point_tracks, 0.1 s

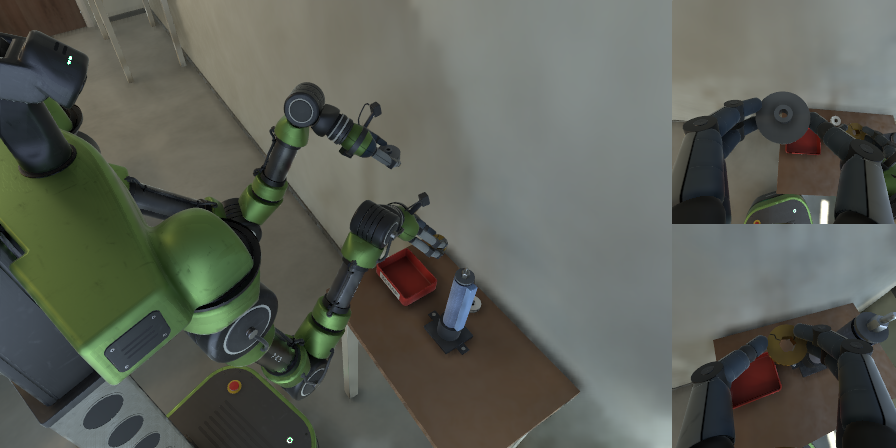R 230 35 1060, 77 35 53, 25 60 -76, 33, tips 0 -26 144, 12 19 144, -12 31 147. L 117 -159 1053, 64 16 75, 52 63 -58, 47, tips 0 32 144, 12 -32 146, -12 -33 146. Camera 1797, -4 -66 -75
0: (398.1, 220.1, 0.996)
1: (429.9, 231.3, 1.080)
2: (439.6, 245.7, 1.039)
3: (0.000, -0.026, 0.144)
4: (0.012, 0.019, 0.144)
5: (-0.012, 0.031, 0.147)
10: (354.1, 137.7, 0.963)
11: (394.8, 161.7, 1.033)
12: (377.8, 145.8, 1.072)
13: (0.000, 0.032, 0.144)
14: (0.012, -0.032, 0.146)
15: (-0.012, -0.033, 0.146)

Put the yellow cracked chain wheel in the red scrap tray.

0: (391.9, 233.5, 1.054)
1: (419.9, 241.2, 1.142)
2: (428.5, 250.4, 1.114)
3: (0.000, -0.017, 0.143)
5: (-0.012, 0.018, 0.145)
10: (354.2, 137.6, 0.963)
11: (392.9, 159.9, 1.038)
12: (379.7, 147.5, 1.068)
13: (0.000, -0.002, 0.131)
14: (0.012, -0.004, 0.137)
15: (-0.012, -0.003, 0.137)
